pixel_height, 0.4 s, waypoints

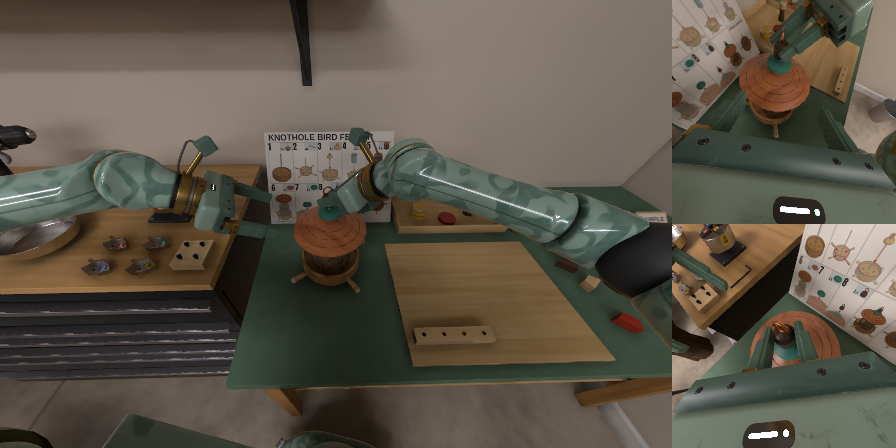R -17 304 395, -63 61 47, 59 -1 81, 28. L -132 293 332, 77 56 29, 34 2 -94, 100. Base. Camera 554, 0 70 72, 100 0 0

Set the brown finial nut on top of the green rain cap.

R329198249500500500472 L268212261 B500500500
